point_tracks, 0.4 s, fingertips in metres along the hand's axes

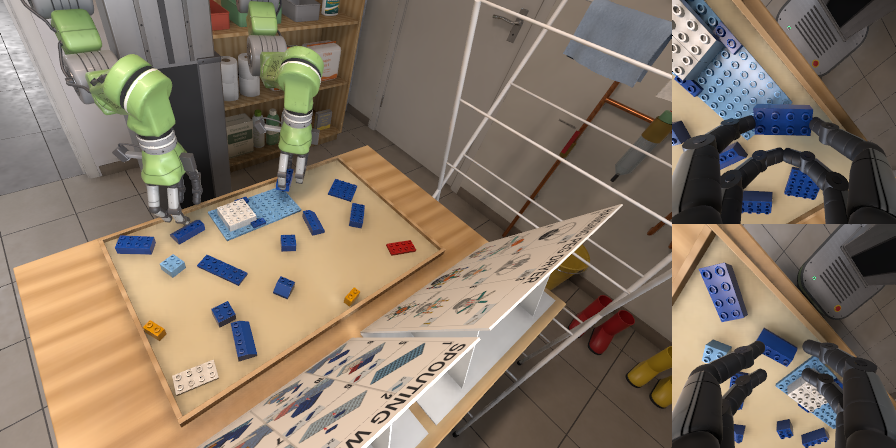R -315 -34 720, -5 69 72, 9 -72 69, 41, tips 18 -28 146, 18 29 147, -18 29 147, -18 -29 147. L -103 -116 853, -14 68 72, 9 -71 70, 56, tips 18 35 146, 18 -38 146, -18 -5 139, -18 5 139. Base. Camera 1448, 15 -68 -71
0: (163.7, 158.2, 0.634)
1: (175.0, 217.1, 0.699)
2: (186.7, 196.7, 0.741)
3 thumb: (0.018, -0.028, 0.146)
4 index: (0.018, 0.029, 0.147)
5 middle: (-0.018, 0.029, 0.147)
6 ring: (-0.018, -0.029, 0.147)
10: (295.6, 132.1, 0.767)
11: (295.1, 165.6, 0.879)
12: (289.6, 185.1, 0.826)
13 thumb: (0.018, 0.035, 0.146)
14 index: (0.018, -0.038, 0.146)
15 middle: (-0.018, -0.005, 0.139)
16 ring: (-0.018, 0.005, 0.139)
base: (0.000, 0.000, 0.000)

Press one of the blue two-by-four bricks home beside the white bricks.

0: (137.4, 169.1, 0.612)
1: (137.2, 223.9, 0.681)
2: (170.1, 213.4, 0.711)
3 thumb: (0.018, -0.029, 0.146)
10: (268.0, 142.2, 0.718)
11: (262.0, 178.8, 0.820)
12: (273.2, 195.3, 0.787)
13 thumb: (0.018, -0.002, 0.133)
14 index: (0.018, 0.013, 0.125)
15 middle: (-0.018, 0.010, 0.130)
16 ring: (-0.018, -0.010, 0.131)
